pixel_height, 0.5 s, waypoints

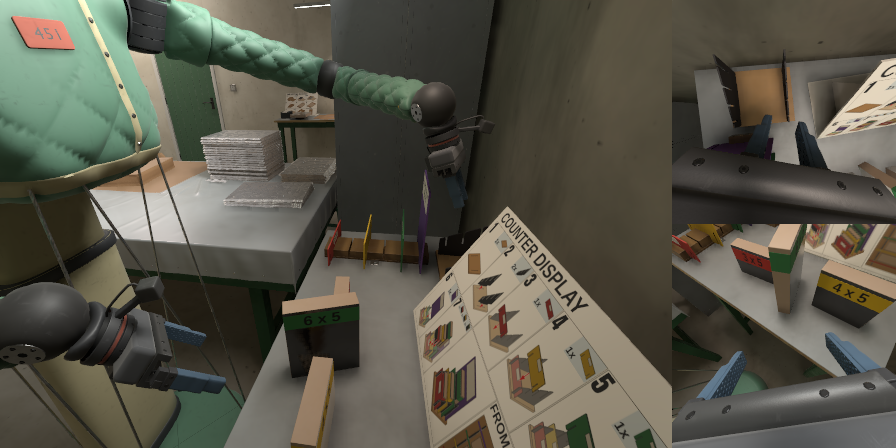R -217 393 339, 62 71 33, 57 -12 -81, 110. L 267 264 645, 34 93 -16, -49 3 -87, 34. Base. Camera 500, -2 44 90, 100 4 0

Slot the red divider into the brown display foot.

R204358107 L417173275504542503500 B500500500
